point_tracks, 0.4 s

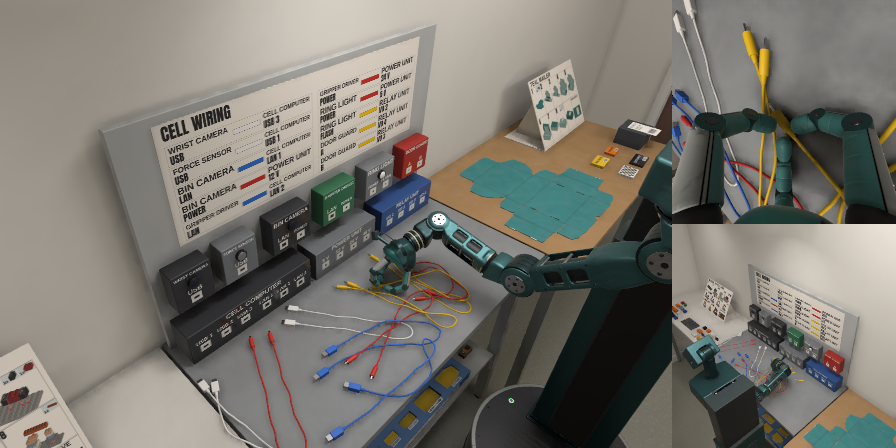R 125 181 1359, -49 82 28, 71 20 68, 20, tips 0 -18 137, 15 9 136, -16 9 136. Base. Camera 976, 1 -79 -61
0: (400.5, 252.1, 1.326)
1: (373.9, 285.1, 1.346)
2: (382.9, 286.5, 1.372)
3: (0.000, -0.018, 0.137)
4: (0.015, 0.009, 0.136)
5: (-0.016, 0.009, 0.136)
base: (0.000, 0.000, 0.000)

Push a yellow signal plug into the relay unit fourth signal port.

0: (400.5, 253.4, 1.329)
1: (375.7, 286.5, 1.353)
2: (381.4, 287.5, 1.370)
3: (0.000, -0.010, 0.137)
4: (0.008, 0.004, 0.137)
5: (-0.009, 0.005, 0.137)
